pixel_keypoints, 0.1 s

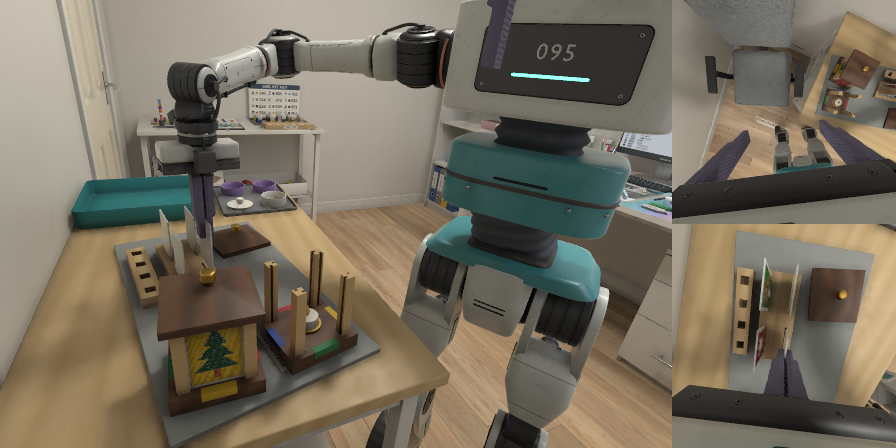R -247 11 697, -7 91 40, 82 -18 54, 2. L 187 -121 269, -7 91 40, -82 -28 50, 128. Base. Camera 428, 7 -91 -40

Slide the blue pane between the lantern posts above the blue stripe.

R364369457364470461373468459 L824068500 B500500500
